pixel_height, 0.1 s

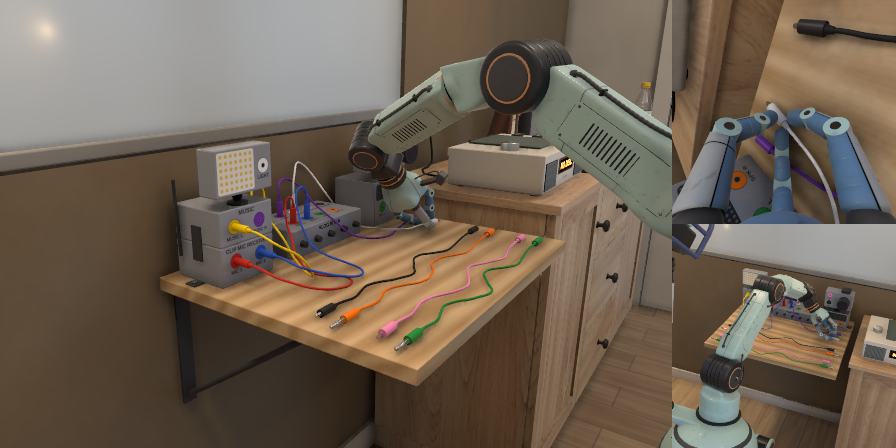R 197 333 1186, 53 72 45, -54 69 -47, 15, tips 0 -17 147, 14 5 145, -14 5 145. Base. Camera 348, 0 28 96, 100 0 0

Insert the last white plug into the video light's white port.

R425221011500500500485t500500499i487496493m513496493
